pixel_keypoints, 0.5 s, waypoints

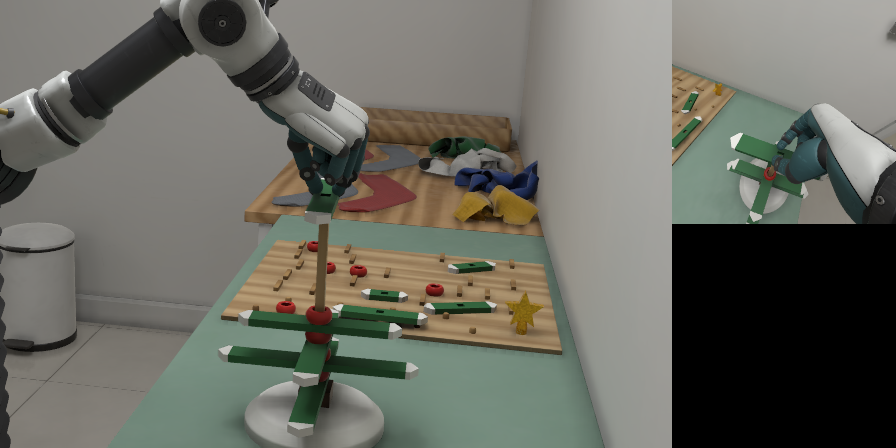R -7 -42 1001, -2 78 63, 99 12 -11, 3, tips 15 32 124, 16 56 125, 7 45 64, -10 43 56, -22 42 51. Base. Camera 513, 5 -96 -27

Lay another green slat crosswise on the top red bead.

R494308504484452502500454503t501506498i501494498m500500500r501499501l501500501 B500500500
